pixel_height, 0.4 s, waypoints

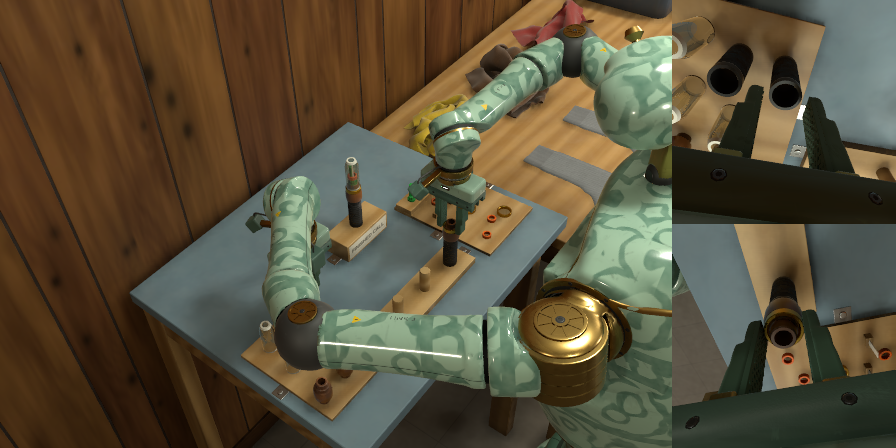R 142 983 1014, 0 100 0, -77 0 63, 30. L -131 1003 888, 0 100 0, 65 0 76, 34. Base. Camera 1097, -5 69 72, 100 8 0

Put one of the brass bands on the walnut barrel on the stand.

R451223112500500500510 L306293077 B500500500
